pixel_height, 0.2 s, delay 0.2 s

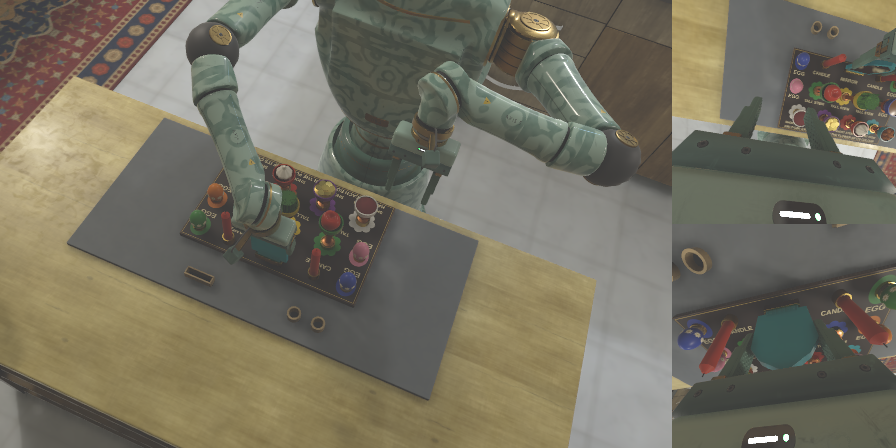R -40 992 545, 8 98 20, -93 0 37, 79. L 213 833 578, -11 96 -27, -92 0 39, 60. Base. Camera 1096, 8 86 51, 100 -9 0

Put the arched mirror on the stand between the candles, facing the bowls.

R269241099500500500496 B500500500
